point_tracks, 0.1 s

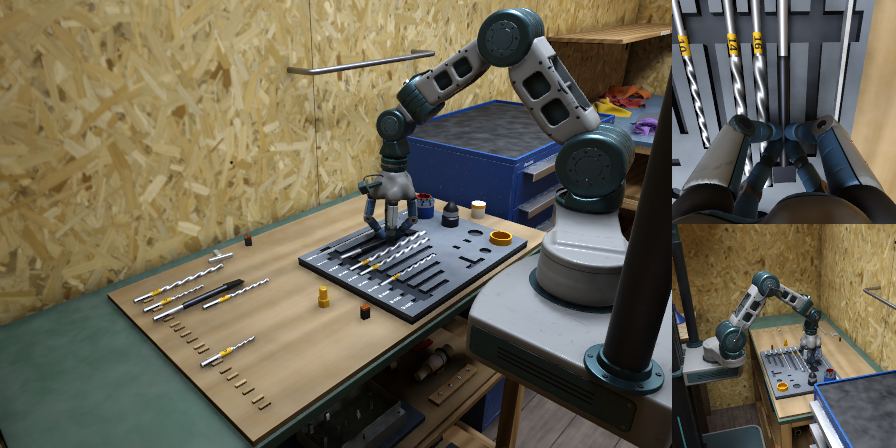R 127 24 1175, -2 93 37, 4 -37 93, 12, tips 0 -15 155, 15 0 155, 0 15 155, -15 0 155. Base. Camera 567, -3 -91 -42
0: (391.6, 184.7, 1.131)
1: (388.8, 235.7, 1.160)
2: (388.0, 230.6, 1.190)
3: (0.000, -0.015, 0.155)
4: (0.015, 0.000, 0.155)
5: (0.000, 0.015, 0.155)
6: (-0.015, 0.000, 0.155)
base: (0.000, 0.000, 0.000)

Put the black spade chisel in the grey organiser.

0: (391.5, 184.8, 1.130)
1: (388.5, 234.9, 1.165)
2: (388.0, 231.6, 1.184)
3: (0.000, -0.005, 0.149)
4: (-0.004, 0.000, 0.143)
5: (0.000, -0.003, 0.144)
6: (0.004, 0.000, 0.143)
